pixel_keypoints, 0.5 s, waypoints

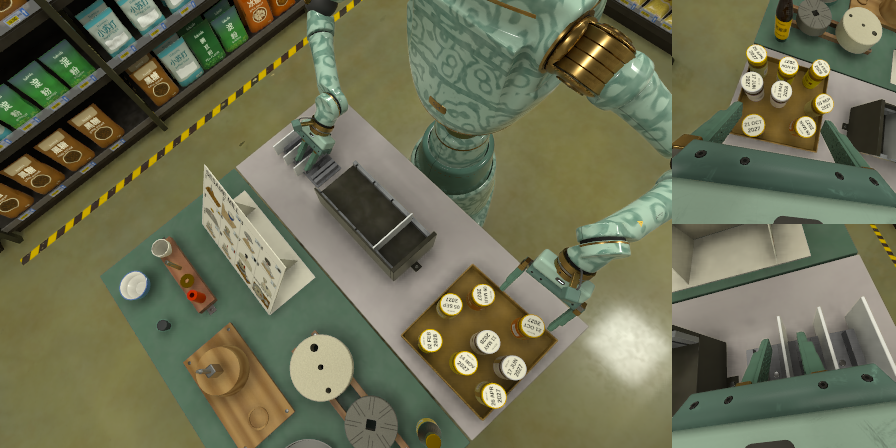R -99 -190 1271, -42 67 61, -64 -70 33, 36. L 411 172 881, -32 67 67, -70 -64 31, 110. Base. Camera 1173, -13 -32 -94

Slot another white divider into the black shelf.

R482358498469409503465403493 B500500500
